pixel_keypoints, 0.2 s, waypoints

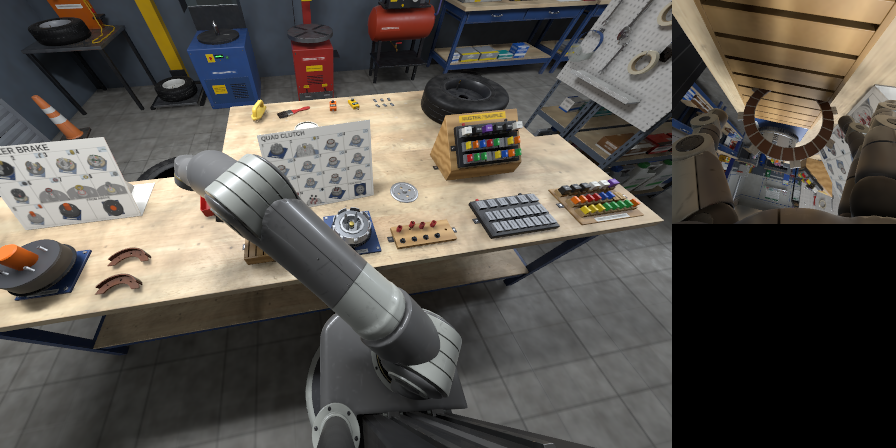R -219 2 793, 59 50 63, -17 -69 70, 150, tips 0 -88 175, 30 119 162, 0 85 178, -30 125 157. Camera 745, 0 -58 -82

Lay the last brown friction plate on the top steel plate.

R408470519435524512438480510t500500500i500506494m500500500r500500500
